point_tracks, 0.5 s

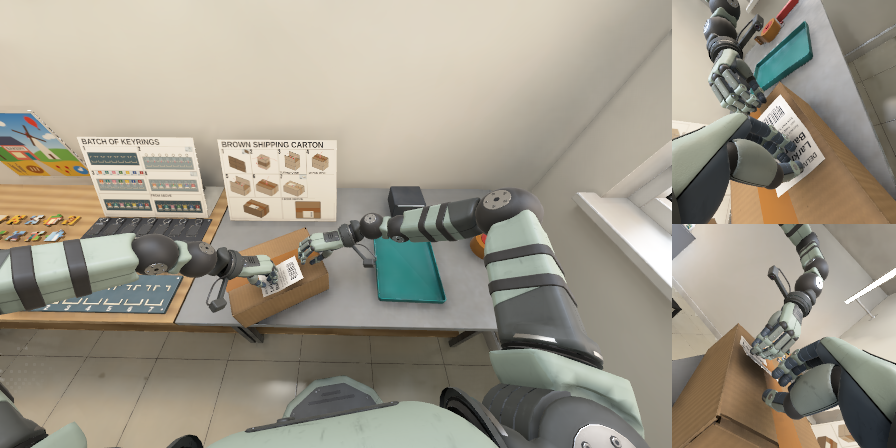R -77 102 622, -57 64 52, -80 -26 -55, 14, tips 13 26 104, 17 52 106, 4 52 105, -11 53 102. L -185 156 596, -2 66 75, -86 38 -35, 9, tips 13 -31 104, 18 -57 108, 3 -48 106, -11 -48 102. Base. Head -8 50. Camera 675, 0 -65 -76
0: (331.2, 233.3, 0.559)
1: (312.4, 260.8, 0.631)
2: (301.7, 258.8, 0.612)
3: (0.013, 0.026, 0.104)
4: (0.017, 0.052, 0.106)
5: (0.004, 0.052, 0.105)
6: (-0.011, 0.053, 0.102)
10: (253.9, 257.1, 0.506)
11: (260.1, 284.2, 0.591)
12: (270.7, 279.1, 0.601)
13: (0.013, -0.031, 0.104)
14: (0.018, -0.057, 0.108)
15: (0.003, -0.048, 0.106)
16: (-0.011, -0.048, 0.102)
base: (0.000, 0.000, 0.000)
head: (-0.141, 0.867)

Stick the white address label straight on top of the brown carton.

0: (329.2, 237.6, 0.567)
1: (318.1, 262.5, 0.653)
2: (307.2, 260.9, 0.641)
3: (0.013, 0.027, 0.105)
6: (-0.011, 0.052, 0.102)
10: (253.3, 259.8, 0.511)
11: (259.7, 286.2, 0.596)
12: (267.8, 282.4, 0.604)
14: (0.018, -0.046, 0.105)
15: (0.004, -0.048, 0.105)
base: (0.000, 0.000, 0.001)
